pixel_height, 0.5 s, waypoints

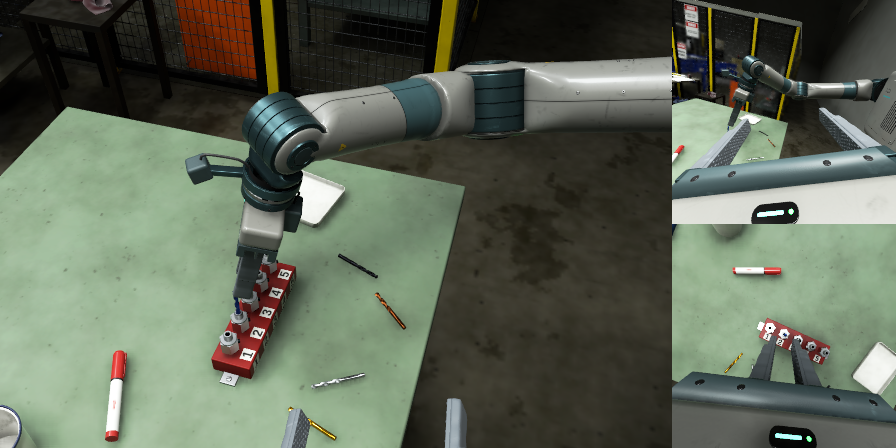R -123 710 578, -26 97 0, 1 0 100, 28. L 32 521 268, 16 7 98, 92 -36 -13, 128. Camera 858, 0 72 69, 100 0 0

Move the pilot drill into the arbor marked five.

R235294110500500501490 L372423338500500500500
